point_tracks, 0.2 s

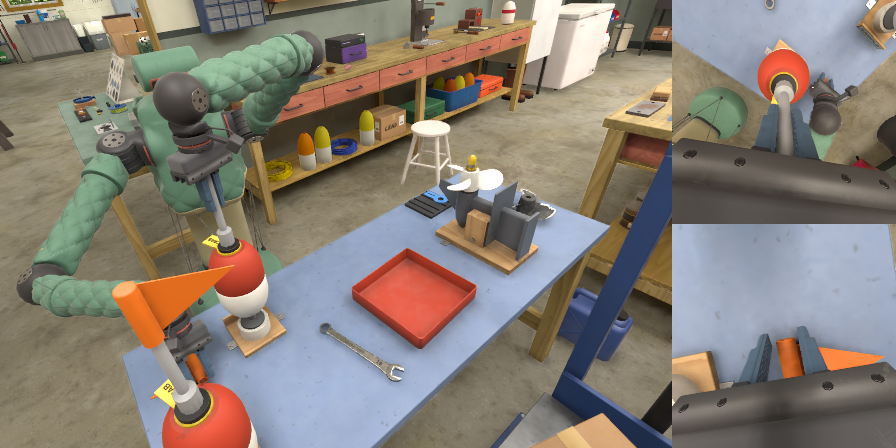R -313 356 846, 33 91 25, -79 41 -46, 33. L -247 -43 740, 8 81 58, -49 53 -69, 15. Base. Camera 776, -9 -81 -57
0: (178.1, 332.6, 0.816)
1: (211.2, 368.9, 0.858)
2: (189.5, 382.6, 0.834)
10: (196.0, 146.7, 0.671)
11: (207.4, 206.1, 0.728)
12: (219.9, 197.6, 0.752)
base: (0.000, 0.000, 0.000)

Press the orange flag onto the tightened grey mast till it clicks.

0: (179.8, 335.8, 0.818)
1: (212.8, 371.9, 0.860)
2: (191.1, 385.6, 0.836)
10: (195.8, 146.9, 0.671)
11: (207.0, 204.5, 0.734)
12: (220.8, 199.4, 0.746)
